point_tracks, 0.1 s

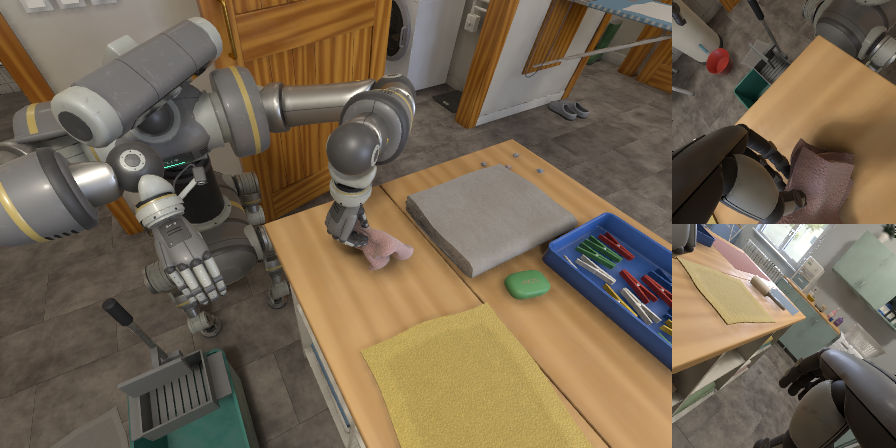R -202 90 528, 13 78 62, 60 43 -67, 54, tips 13 6 104, 17 73 106, 3 73 105, -11 73 102, -23 75 92. L 43 12 623, 55 36 75, 74 -63 -23, 9, tips 15 -26 105, 17 -51 105, 2 -43 108, -10 -38 102, -23 -40 91. Camera 563, 0 -67 -74
0: (178.5, 220.6, 0.454)
1: (202.3, 266.7, 0.553)
2: (218.4, 291.9, 0.503)
3: (0.013, 0.006, 0.104)
4: (0.017, 0.073, 0.106)
5: (0.003, 0.073, 0.105)
6: (-0.011, 0.073, 0.102)
7: (-0.023, 0.075, 0.092)
10: (321.2, 203.4, 0.533)
11: (363.4, 224.3, 0.620)
12: (352.1, 233.8, 0.627)
13: (0.015, -0.026, 0.105)
14: (0.017, -0.051, 0.105)
15: (0.002, -0.043, 0.108)
16: (-0.010, -0.038, 0.102)
17: (-0.023, -0.040, 0.091)

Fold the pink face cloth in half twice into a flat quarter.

0: (178.6, 220.7, 0.454)
1: (202.4, 266.7, 0.553)
2: (218.6, 292.0, 0.503)
10: (301.2, 218.6, 0.539)
11: (347.3, 235.4, 0.624)
12: (340.0, 242.1, 0.630)
13: (0.014, -0.039, 0.100)
14: (0.017, -0.048, 0.103)
15: (0.004, -0.034, 0.103)
16: (-0.010, -0.039, 0.102)
